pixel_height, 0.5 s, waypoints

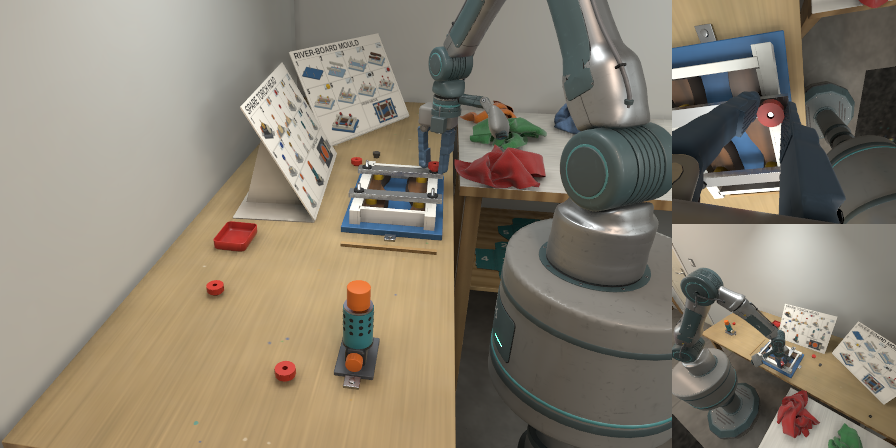R 252 521 1246, 0 100 0, 82 0 -57, 31. Base. Camera 598, 0 48 88, 100 0 0

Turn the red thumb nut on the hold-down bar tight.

R438167077501545500470 B500500500
